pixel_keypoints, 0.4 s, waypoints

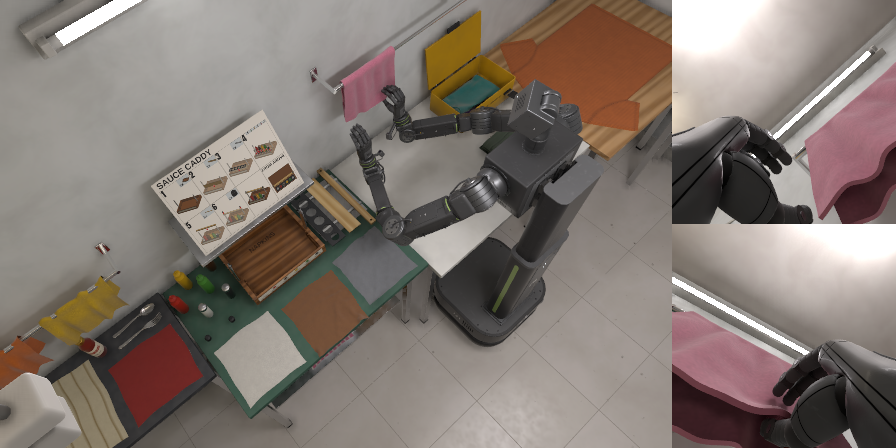R 175 -490 1865, -75 -65 -13, 31 -17 -93, 22, tips 13 22 105, 18 57 105, 3 57 105, -10 57 102, -23 59 92. L 70 -349 1829, -60 -80 -7, -23 9 97, 40, tips 13 -13 104, 18 -66 106, 3 -66 106, -10 -66 102, -23 -67 91. Base. Camera 1821, -10 -48 -87

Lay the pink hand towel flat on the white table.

R569336500545305498548300503t500500499i500500500m500500499r500500500l500500500 L537394502516358499520352505t500500500r500500500l500500500 B500500500
